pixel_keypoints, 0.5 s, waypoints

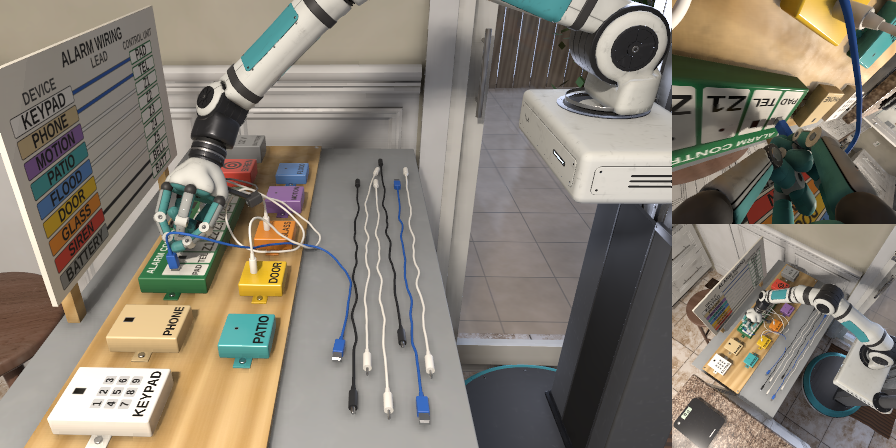R -256 39 881, -25 95 -20, -47 -29 -83, 13, tips 0 32 88, 5 10 140, -4 -7 126, -3 0 139, 17 5 104. Base. Camera 1377, -1 -87 -49

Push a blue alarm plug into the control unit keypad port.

R364433500354541508332530493t500496512i512482507m493492486r491519509l503501490 B500500500
